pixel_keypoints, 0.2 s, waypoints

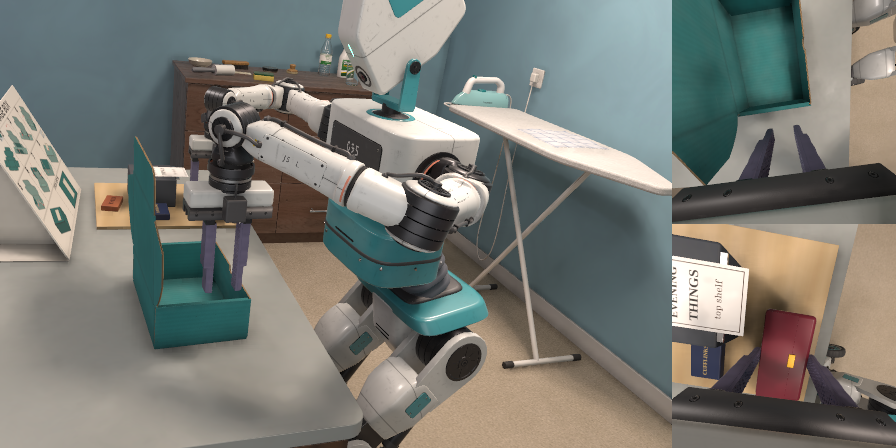R -316 -60 1647, -14 92 36, 92 -1 38, 85. L -183 93 1032, -14 92 37, 91 -3 42, 36. Base. Camera 625, 14 -92 -37

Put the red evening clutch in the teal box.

R381381494358448495396449493 L391482500 B500500500
